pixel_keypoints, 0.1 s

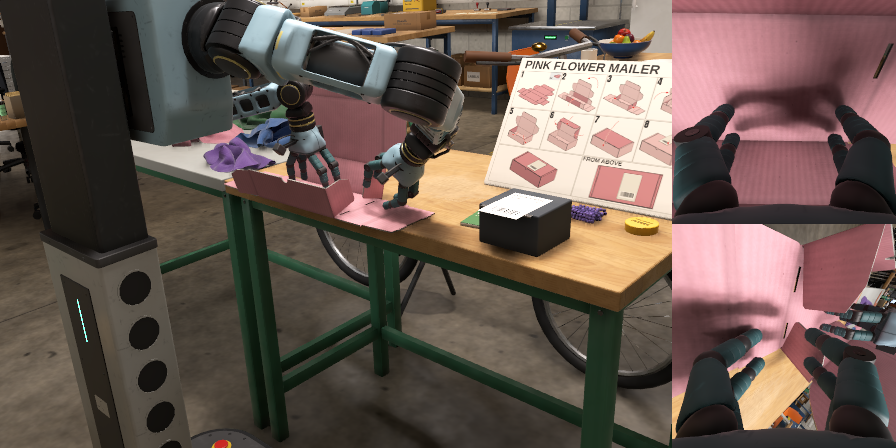R 99 -73 1370, -37 45 81, -66 -74 11, 44, tips 18 -30 132, 19 30 132, -19 31 132, -19 -31 132. L -49 -98 1526, 19 88 43, -69 -20 70, 105, tips 18 62 131, 19 -60 131, -19 -60 131, -19 60 131. Base. Camera 1282, -7 -93 -35

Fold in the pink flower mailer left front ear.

R559366481560453470520399487t500473499i500528499m500527499r500473499 L456327484455397482488402490t500490500i500510500m500508500r500491500 B500500500
